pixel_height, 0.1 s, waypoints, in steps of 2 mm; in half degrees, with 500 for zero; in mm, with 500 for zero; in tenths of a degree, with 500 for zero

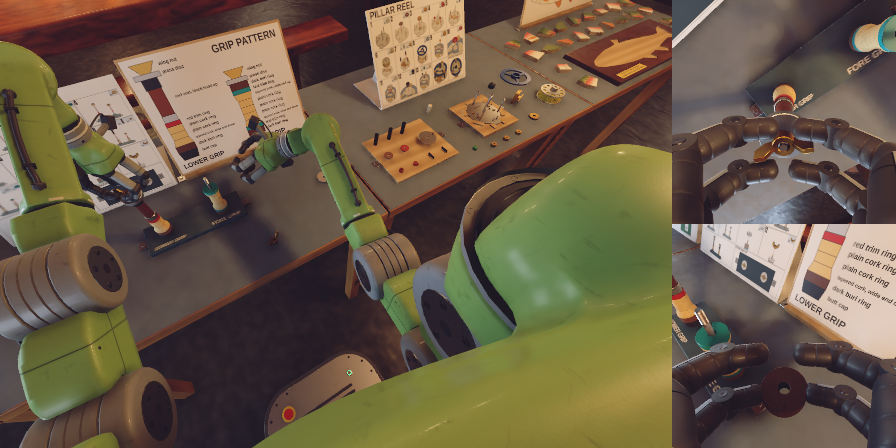R -244 526 522, -85 50 18, 20 -1 98, 16, tips 18 -17 128, 18 15 127, -18 23 130, -18 -24 130. L -444 474 376, 0 100 -1, 99 0 -10, 8, tips 18 12 131, 18 -11 130, -18 -12 130, -18 12 131. Base. Camera 1454, 0 85 53, 100 0 0

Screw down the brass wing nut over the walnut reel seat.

R213163479499505501501t500500500i500500500m500492497r500508497 L128193489500580500500t500500500i500500500m500500500r500500500 B501500500
